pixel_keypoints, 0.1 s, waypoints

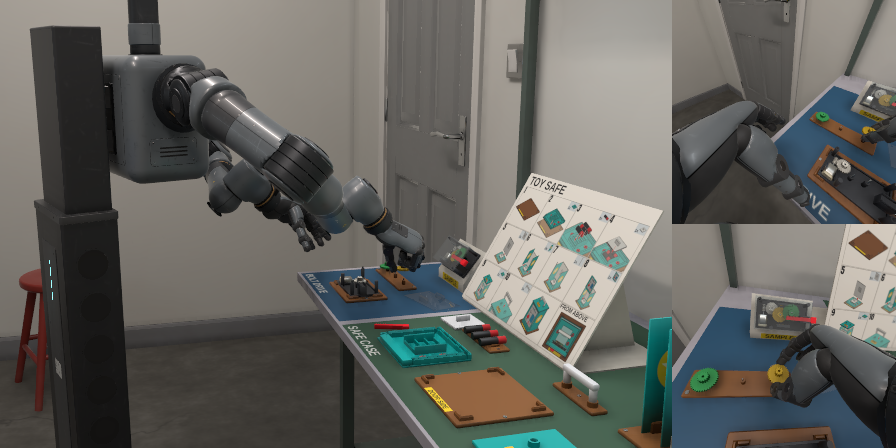R 151 97 1710, 0 79 61, 99 8 -10, 14, tips 17 25 123, 25 67 125, 6 44 66, -13 42 59. L -49 42 1762, 54 84 -4, -29 14 -95, 96, tips 17 13 122, 29 -106 123, 6 -107 125, -18 -107 121. Base. Camera 508, 0 -98 -21

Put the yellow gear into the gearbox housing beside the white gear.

R560498496553562496562563497t501505499i500495499m500500501r500500501 L450460500470532500486519500 B500500500
